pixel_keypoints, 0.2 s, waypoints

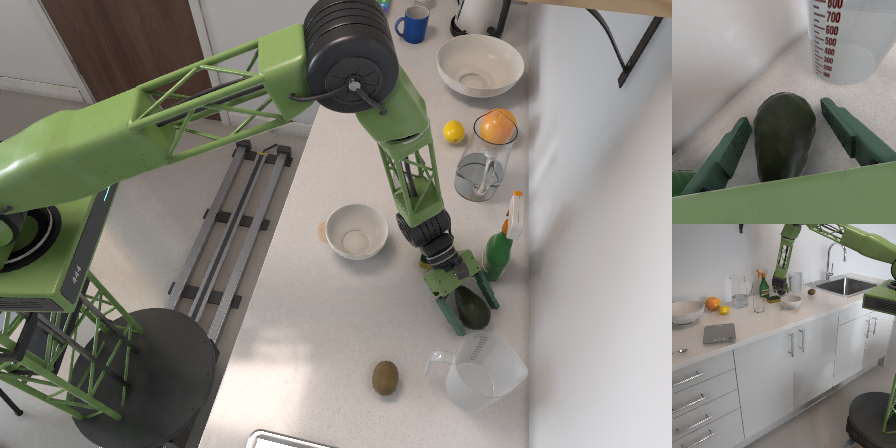R 307 203 1041, 50 86 6, -81 49 -33, 94. Base. Camera 1001, -1 -56 -83

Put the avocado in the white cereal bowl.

R612567500652623495626652506 B500500500
